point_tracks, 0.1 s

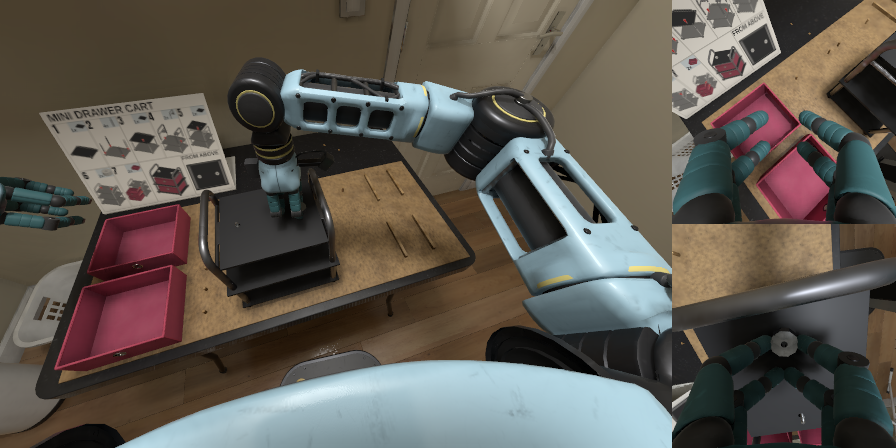R -95 -34 464, 0 58 82, 10 81 -58, 21, tips 18 -18 130, 19 19 131, -19 7 127, -19 -7 127. L -480 -32 402, 23 4 97, 91 33 -23, 30, tips 19 22 131, 19 -24 131, -19 -23 131, -19 22 131. Base. Camera 588, 0 -58 -82
0: (277.0, 159.5, 0.367)
1: (289.3, 199.0, 0.476)
2: (288.9, 214.2, 0.453)
3: (0.018, -0.018, 0.130)
4: (0.019, 0.019, 0.131)
5: (-0.019, 0.007, 0.127)
6: (-0.019, -0.007, 0.127)
10: (-64.2, 193.7, 0.285)
11: (76.2, 209.5, 0.396)
12: (58.6, 200.8, 0.407)
13: (0.019, 0.022, 0.131)
14: (0.019, -0.024, 0.131)
15: (-0.019, -0.023, 0.131)
16: (-0.019, 0.022, 0.131)
base: (0.000, 0.000, 0.000)

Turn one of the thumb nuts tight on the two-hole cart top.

0: (278.1, 156.1, 0.371)
1: (293.1, 198.5, 0.476)
2: (286.8, 207.6, 0.462)
3: (0.018, -0.014, 0.129)
4: (0.019, 0.011, 0.129)
5: (-0.019, 0.013, 0.129)
6: (-0.019, -0.013, 0.129)
10: (-64.2, 193.6, 0.285)
11: (76.3, 209.5, 0.395)
12: (58.6, 200.7, 0.407)
13: (0.019, 0.023, 0.131)
14: (0.019, -0.023, 0.132)
15: (-0.019, -0.024, 0.131)
16: (-0.019, 0.023, 0.131)
